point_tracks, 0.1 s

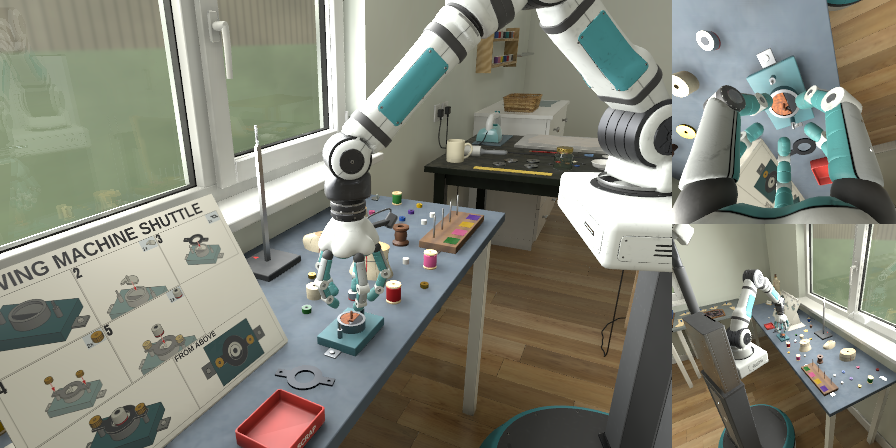R 26 126 860, 3 94 35, -30 34 -89, 55, tips 0 -35 146, 34 -11 147, 21 29 147, -21 29 146, -34 -11 146. Base. Camera 506, -3 -94 -35
0: (347.9, 230.9, 0.819)
1: (355.1, 283.5, 0.893)
2: (343.7, 303.0, 0.827)
3: (0.000, -0.035, 0.146)
4: (0.034, -0.011, 0.147)
5: (0.021, 0.029, 0.147)
6: (-0.021, 0.029, 0.146)
7: (-0.034, -0.011, 0.146)
base: (0.000, 0.000, 0.000)

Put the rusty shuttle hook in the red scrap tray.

0: (348.0, 233.1, 0.820)
1: (353.8, 287.8, 0.886)
2: (345.3, 302.3, 0.837)
3: (0.000, -0.024, 0.146)
4: (0.023, -0.008, 0.147)
5: (0.014, 0.020, 0.147)
6: (-0.015, 0.020, 0.147)
7: (-0.023, -0.008, 0.146)
